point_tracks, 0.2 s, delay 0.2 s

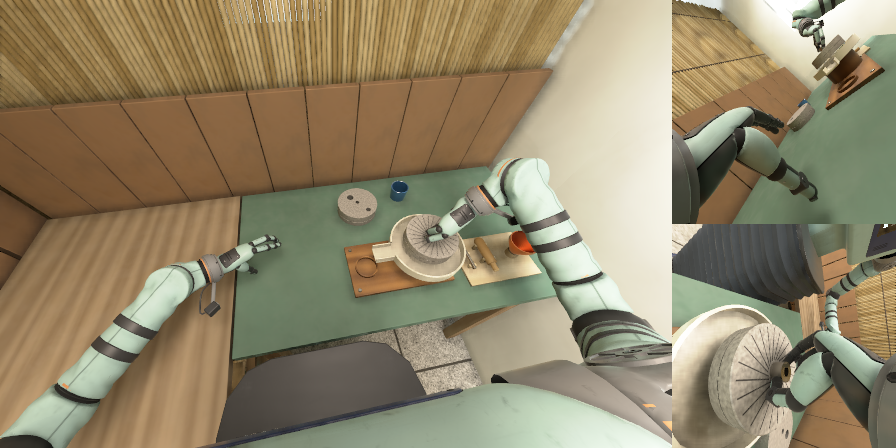R 229 22 575, -26 27 93, -78 51 -36, 9, tips 15 23 92, 15 52 93, 5 38 52. L -182 87 615, 43 18 88, -63 76 15, 81, tips 13 10 103, 18 -89 104, 3 -89 105. Base. Camera 612, 1 -59 -81
0: (468.4, 217.8, 0.464)
1: (433.6, 228.9, 0.580)
2: (425.9, 235.2, 0.570)
3: (0.015, 0.023, 0.092)
4: (0.015, 0.052, 0.093)
5: (0.005, 0.038, 0.052)
10: (225.6, 253.2, 0.509)
11: (253.2, 270.8, 0.622)
12: (276.0, 241.9, 0.607)
13: (0.013, 0.010, 0.103)
14: (0.018, -0.089, 0.104)
15: (0.003, -0.089, 0.105)
base: (0.000, 0.000, 0.000)

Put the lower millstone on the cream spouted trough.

0: (468.3, 219.2, 0.466)
1: (432.3, 231.0, 0.581)
2: (427.0, 235.3, 0.573)
3: (0.015, 0.042, 0.080)
4: (0.020, 0.032, 0.078)
10: (225.5, 253.5, 0.508)
11: (253.2, 271.0, 0.622)
12: (276.0, 242.1, 0.607)
